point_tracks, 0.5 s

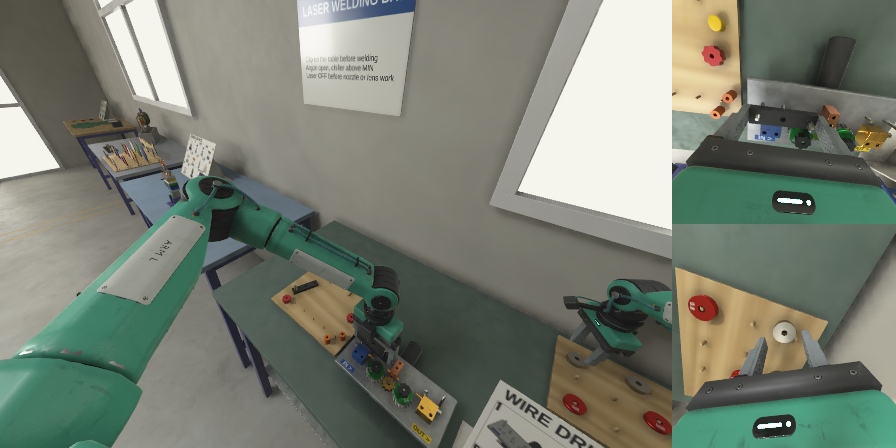R 650 328 634, 0 83 55, 22 -54 82, 51. L 97 309 621, 0 84 54, 71 38 -59, 94. Base. Camera 689, 0 -84 -55
0: (612.2, 320.2, 0.568)
1: (591.9, 362.0, 0.605)
2: (575.1, 335.9, 0.663)
10: (376.9, 313.6, 0.556)
11: (391.7, 359.1, 0.588)
12: (355.7, 329.2, 0.655)
base: (0.000, 0.000, 0.000)

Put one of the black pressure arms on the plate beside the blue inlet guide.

0: (612.3, 320.3, 0.568)
1: (592.0, 362.1, 0.605)
2: (575.2, 336.0, 0.663)
10: (377.3, 315.5, 0.559)
11: (389.9, 359.1, 0.594)
12: (357.6, 332.1, 0.654)
